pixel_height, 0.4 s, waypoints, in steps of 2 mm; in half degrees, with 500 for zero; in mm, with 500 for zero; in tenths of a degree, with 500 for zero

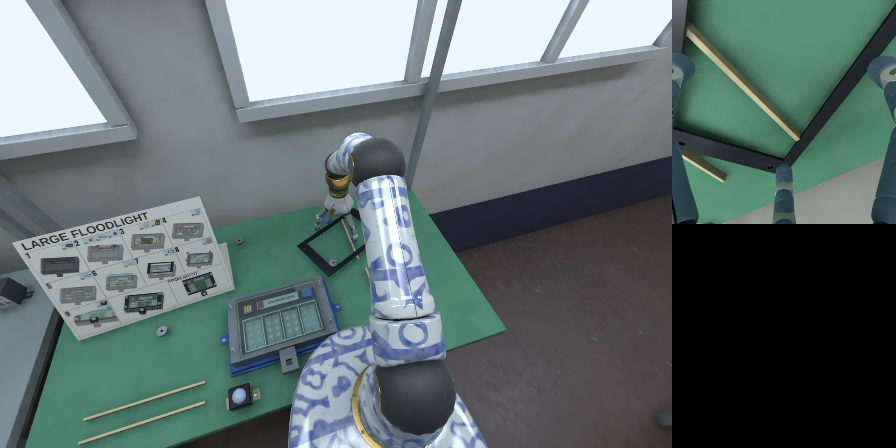R 13 756 623, 3 100 -4, -60 5 80, 139, tips 0 -80 146, 66 38 147, -66 38 147. Base. Camera 1605, 0 77 64, 100 0 0

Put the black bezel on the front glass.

R342226421499491500498t500502501i500500499m500500499 B500500500
